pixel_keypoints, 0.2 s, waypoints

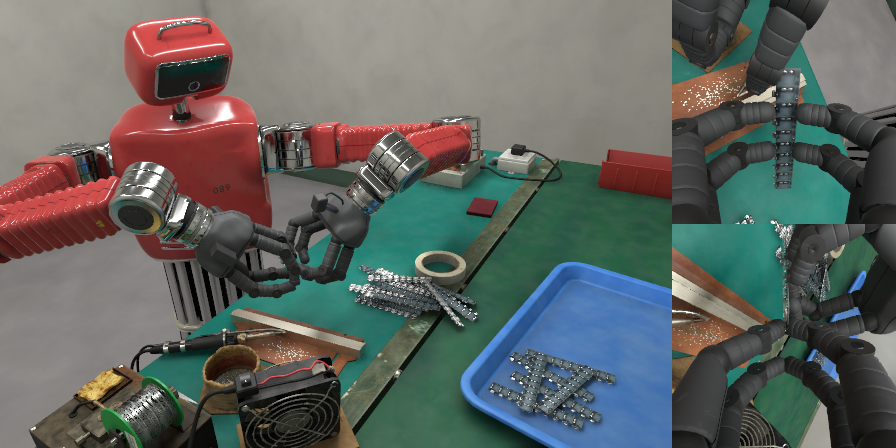R -73 79 745, 74 48 47, 61 -77 -19, 0, tips 18 -5 146, 18 9 146, -18 5 145, -18 -5 145. L -62 73 808, -66 71 25, -50 -66 56, 14, tips 18 15 130, 18 -15 131, -18 -15 131, -18 15 130. Camera 538, -5 -89 -45

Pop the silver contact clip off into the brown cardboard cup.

R383524487446585488454570488t500514492i500477487m500481489r500519489 L510487500459557495464570505t500496497i500509495m500509495r500491495
